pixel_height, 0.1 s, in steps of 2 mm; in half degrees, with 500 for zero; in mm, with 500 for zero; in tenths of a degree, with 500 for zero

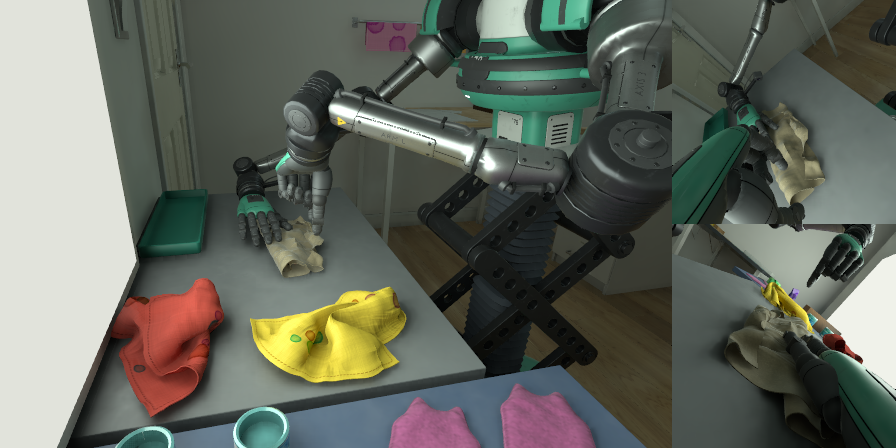R -139 407 801, 14 89 -43, 28 -45 -85, 30, tips 55 104 75, 26 143 97, 5 155 100, -17 142 101, -40 123 85. L -29 253 613, 1 100 1, 20 1 -98, 25, tips 15 -19 124, 15 -74 125, 6 -43 74, -10 -40 66, -21 -39 59. Base. Camera 1089, 1 39 92, 100 -2 0

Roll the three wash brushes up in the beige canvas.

R268246346500500500499t500500500i500499501m500500500r500503496l500500500 L313219418500500500501t500500500i500500500m500500500r500500500l499500499 B500500500
